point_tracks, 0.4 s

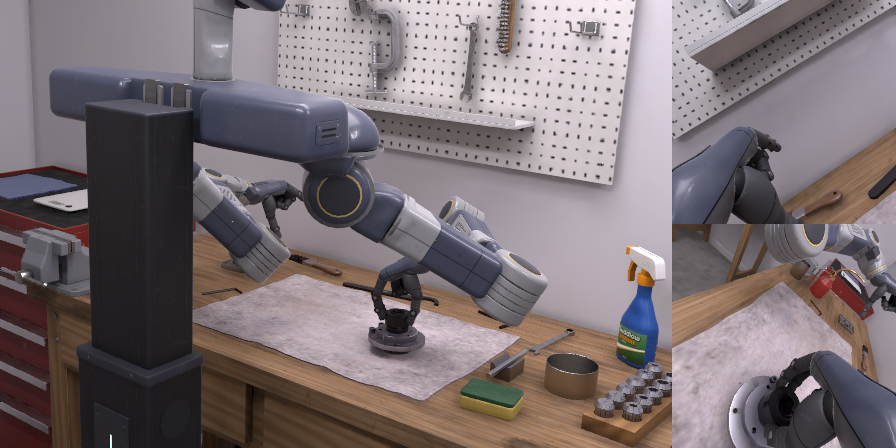R 118 177 1696, -3 97 25, -85 -16 51, 42, tips 16 17 124, 24 73 125, 6 75 125, -10 41 57, -22 41 52. L -103 -16 2044, 49 69 53, -58 71 -40, 69, tips 15 10 123, 15 -104 124, 6 -43 75, -10 -41 67, -21 -39 59. Base. Camera 677, 4 -97 -26
0: (398.8, 255.0, 1.666)
1: (410.1, 317.5, 1.681)
2: (381.8, 310.8, 1.712)
3: (0.016, 0.017, 0.124)
4: (0.024, 0.073, 0.125)
5: (0.006, 0.075, 0.125)
6: (-0.010, 0.041, 0.057)
7: (-0.022, 0.041, 0.052)
10: (264.0, 179.1, 1.981)
11: (279.8, 229.5, 2.027)
12: (302.5, 202.7, 2.062)
13: (0.015, 0.010, 0.123)
14: (0.015, -0.104, 0.124)
15: (0.006, -0.043, 0.075)
16: (-0.010, -0.041, 0.067)
17: (-0.021, -0.039, 0.059)
base: (0.000, 0.000, 0.000)

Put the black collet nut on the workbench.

0: (399.6, 255.0, 1.668)
1: (407.4, 312.9, 1.706)
2: (385.0, 315.0, 1.691)
3: (0.015, 0.019, 0.124)
4: (0.024, 0.072, 0.125)
5: (0.006, 0.074, 0.125)
6: (-0.010, 0.042, 0.057)
10: (264.2, 179.2, 1.981)
11: (279.9, 229.6, 2.027)
12: (302.6, 202.8, 2.063)
14: (0.015, -0.104, 0.125)
15: (0.006, -0.043, 0.074)
